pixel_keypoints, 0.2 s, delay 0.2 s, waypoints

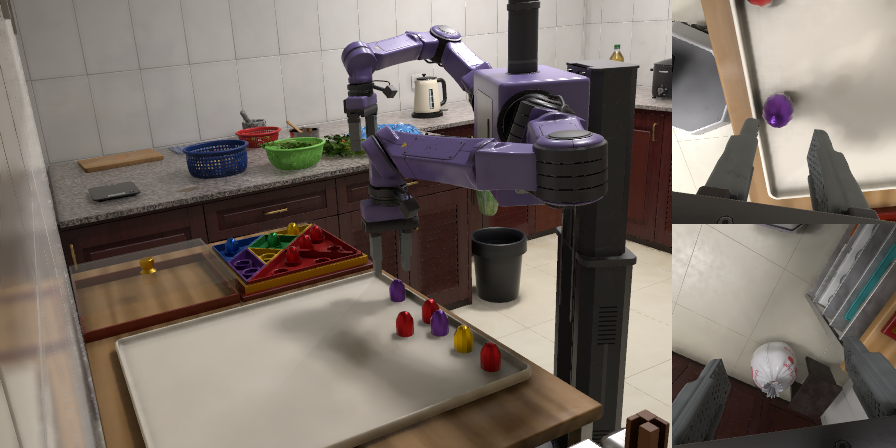R 75 -213 1624, 8 95 30, -42 31 -85, 94. L 102 74 1139, 7 95 31, -99 11 -12, 42. Base. Camera 502, -8 -95 -31

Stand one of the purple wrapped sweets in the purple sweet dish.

R524308500535371500519384500 L554470496542568496574560496 B500500500
